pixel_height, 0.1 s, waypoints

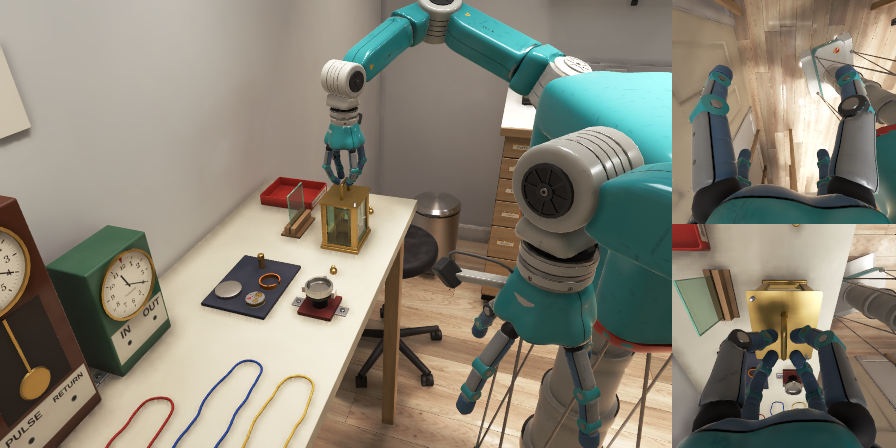R 5 441 947, -1 100 0, 43 0 -90, 23, tips 0 -18 123, 18 0 123, 0 18 123, -18 0 123. L 176 370 322, 0 100 0, -40 0 92, 126, tips 0 73 123, 73 0 123, 0 -73 123, -73 0 123. Base. Camera 604, -2 51 86, 100 3 0

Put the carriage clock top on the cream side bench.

R344181151500500500501t500500500i501500500m500501500r499500500 L527375234 B500500500
